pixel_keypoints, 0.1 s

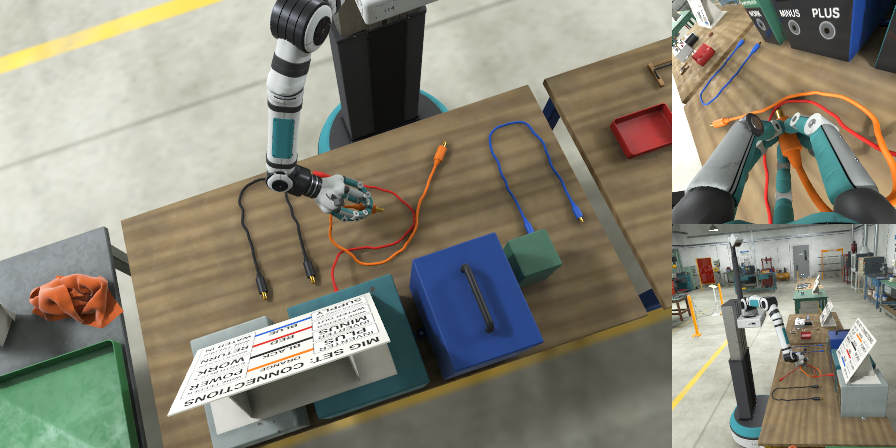R 81 -46 1465, 87 31 39, -47 28 84, 23, tips 0 -9 144, 11 -3 145, 15 18 145, -16 21 146, -13 -4 145. Base. Camera 1490, -10 -32 -94

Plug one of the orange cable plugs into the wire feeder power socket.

R489455500530486498524489491t500508495i483505488m483489489r516484488l517508488 B500500500
